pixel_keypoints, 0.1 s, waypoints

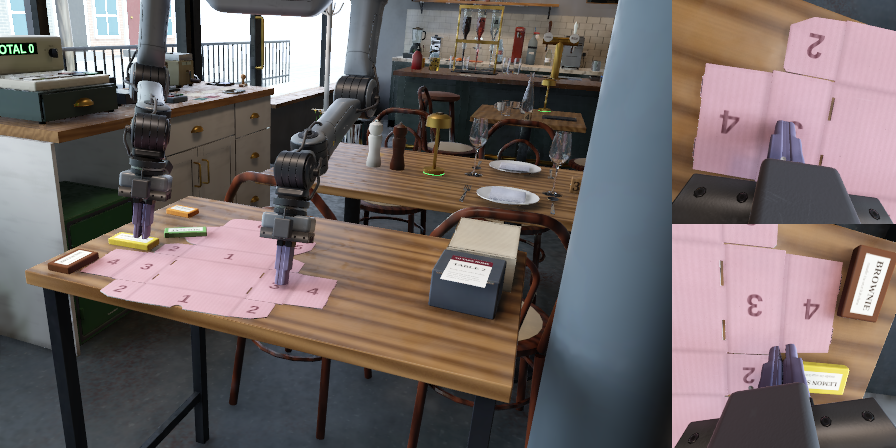R -404 16 1166, -14 97 18, -99 -13 -8, 6. L -103 104 1070, -12 99 0, -97 -12 20, 0. Camera 1305, 5 -94 -34

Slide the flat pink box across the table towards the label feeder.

R351414563356495563340494559 L453487500440578502453580500
